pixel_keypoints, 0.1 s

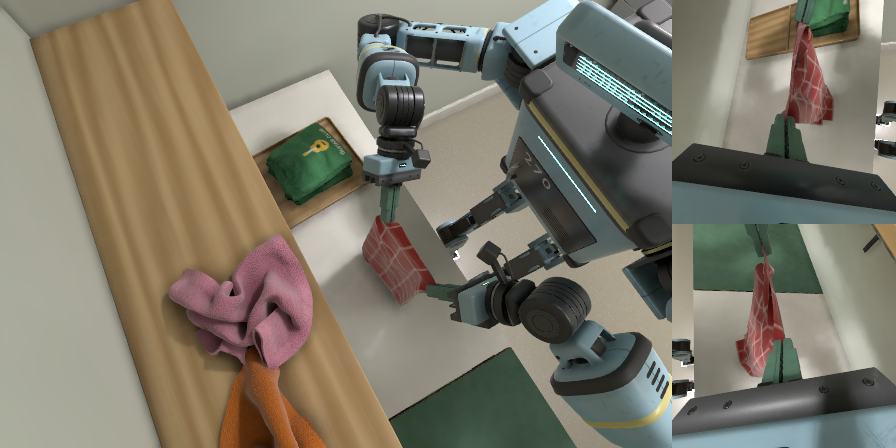R 103 -17 744, -4 92 38, -80 19 -56, 2. L 181 121 686, -57 2 82, 80 -19 56, 2. Base. Camera 1044, 0 -35 -94

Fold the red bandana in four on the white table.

R551403508546491503541493507 L649619510592603504586606508 B500500500
